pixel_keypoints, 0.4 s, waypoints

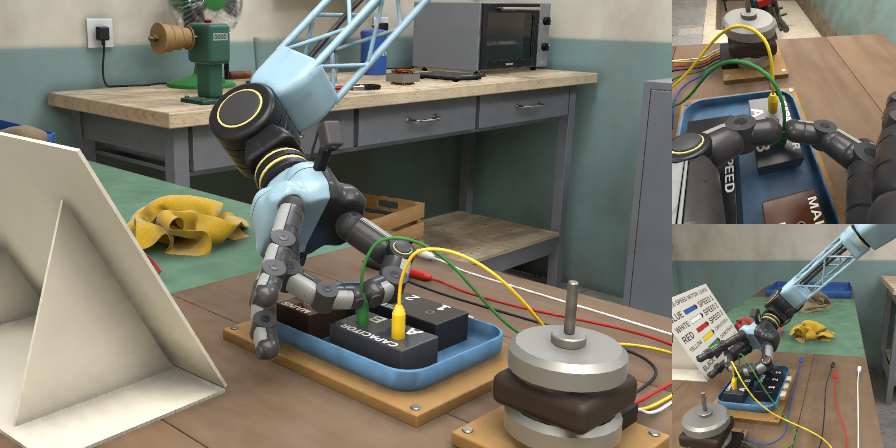R 27 71 783, 42 63 -65, -87 9 -48, 1, tips 0 -14 156, 30 107 171, 0 10 158, -30 94 176. Base. Camera 333, 1 -97 -25

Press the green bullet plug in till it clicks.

R475493500536612499521617501t500504497i500505497m500491494r500513493 B500500500
